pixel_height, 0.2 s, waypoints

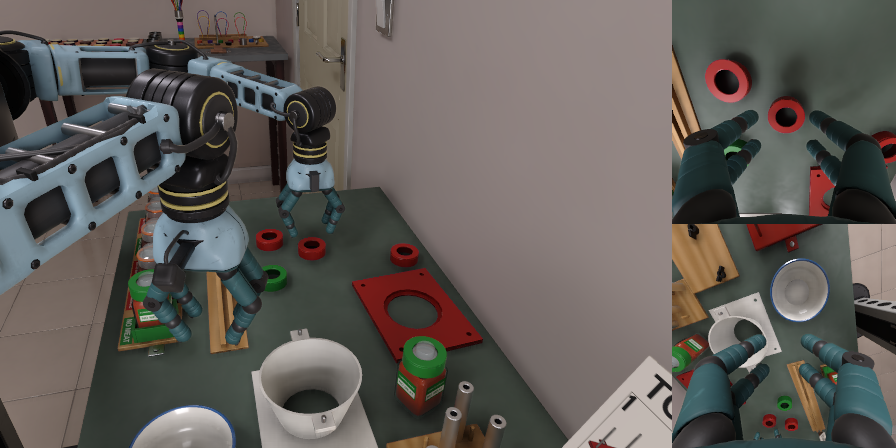R -123 349 394, 0 100 1, -100 0 6, 35, tips 19 -26 131, 19 25 131, -19 25 131, -19 -25 131. L -41 473 804, -1 100 0, 97 1 23, 52, tips 19 34 131, 19 -34 131, -19 -34 131, -19 34 131. Base. Camera 538, 1 51 86, 100 -2 0

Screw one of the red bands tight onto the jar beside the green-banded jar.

R211318189500500500501t500500500i500500500m500500500r500500500 L310226058500498499501t500500500i500499500m500499500r500500500 B500500500
